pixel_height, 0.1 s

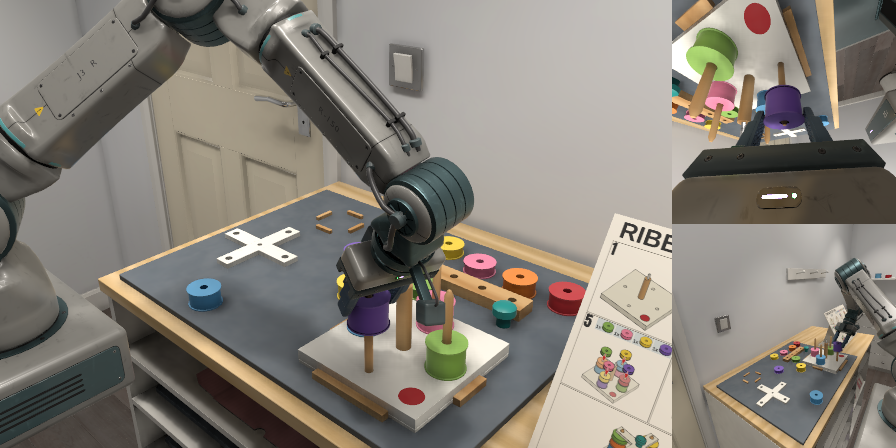R 29 452 727, -25 82 51, -91 -1 -42, 55. Base. Camera 597, -1 43 90, 100 3 0

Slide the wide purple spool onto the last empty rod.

R368325105500500500490 B500500500
